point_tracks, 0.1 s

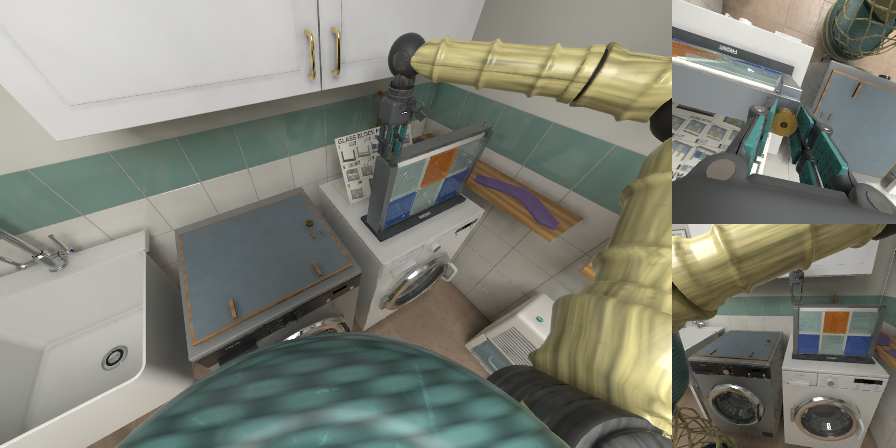R 164 -230 687, 0 67 75, -87 37 -33, 28. Base. Head -8 48. Camera 1589, 0 -67 -75
0: (396.5, 106.9, 0.598)
1: (394.7, 146.1, 0.695)
2: (382.2, 150.1, 0.679)
base: (0.000, 0.000, 0.000)
head: (-0.141, 0.841)

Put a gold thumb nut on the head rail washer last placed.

0: (396.5, 108.1, 0.599)
1: (393.5, 147.4, 0.695)
2: (383.3, 150.7, 0.682)
head: (-0.141, 0.840)
